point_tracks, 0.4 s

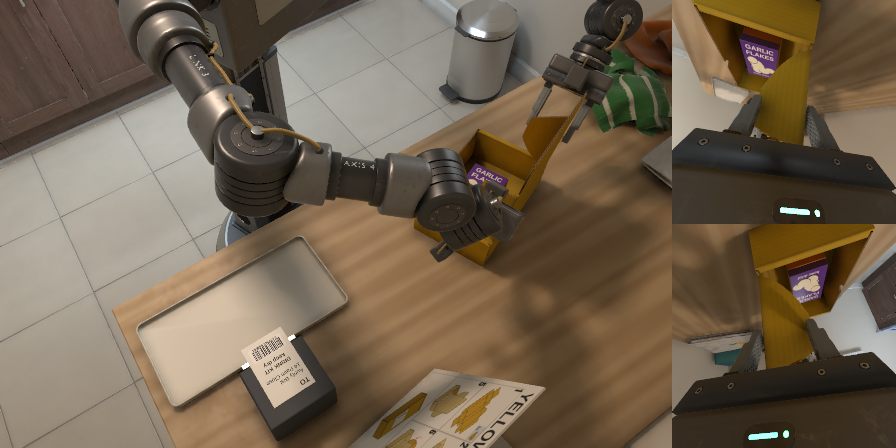R 269 -31 953, 43 -11 90, -79 -52 32, 60. L 395 -177 1042, -41 86 30, 81 50 -32, 60. Base. Camera 1825, -5 -55 -83
0: (479.5, 211.0, 0.845)
1: (515.0, 217.0, 0.940)
2: (473.3, 193.1, 0.966)
10: (583.9, 65.9, 1.006)
11: (568.8, 136.9, 1.029)
12: (528.6, 117.6, 1.054)
base: (0.000, 0.000, 0.000)

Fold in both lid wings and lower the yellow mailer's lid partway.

0: (480.6, 210.4, 0.846)
1: (516.4, 216.1, 0.940)
2: (474.2, 193.1, 0.967)
10: (583.5, 66.5, 1.005)
11: (568.9, 137.6, 1.027)
12: (528.6, 118.6, 1.054)
